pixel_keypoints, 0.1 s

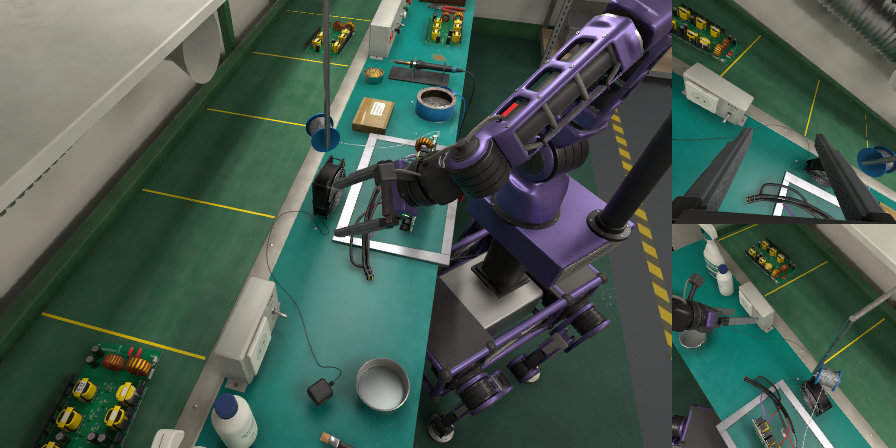R 10 -27 732, -72 20 66, -1 -96 27, 74. Camera 840, 1 -66 -75

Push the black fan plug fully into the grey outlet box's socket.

R555473489501540497499464495
